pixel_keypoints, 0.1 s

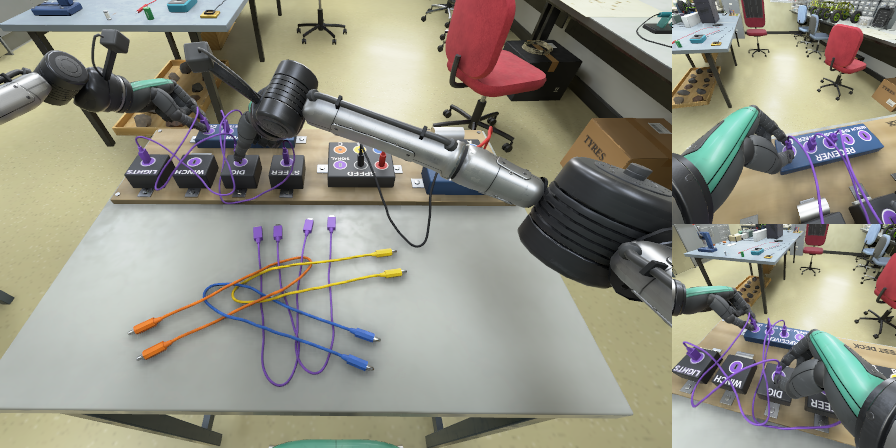R -168 -130 531, -56 49 66, 9 -76 64, 2, tips 14 34 124, 16 58 127, 7 45 63, -10 43 56, -22 42 51. L -276 -208 619, 61 46 64, 6 78 -62, 1, tips 15 -35 124, 16 -58 126, 7 -45 62, -10 -43 56, -22 -42 51. Base. Head 0 40. Camera 398, 0 -64 -77

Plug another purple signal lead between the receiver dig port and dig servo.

R433318510404397515406389508t501512496i502487495m500500500r500499499l501500500 L312281519367354511370348505t501482494i503519492m500500500r500500500l500500500 B500500500 E501500
